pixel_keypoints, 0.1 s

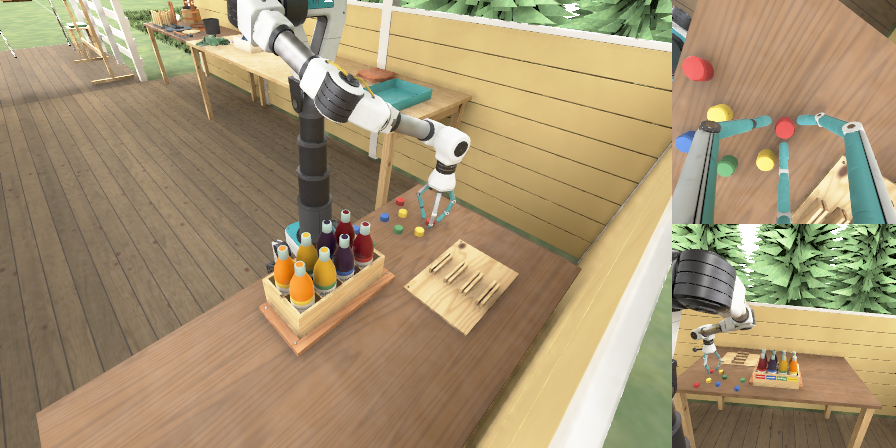R 334 -14 1094, -2 75 66, 67 49 -55, 45, tips 0 -29 199, 25 15 200, -25 14 200. Base. Camera 721, 2 -76 -66

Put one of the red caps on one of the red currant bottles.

R601453504586489501599500507t500500500i500500500m500500500 B500500500
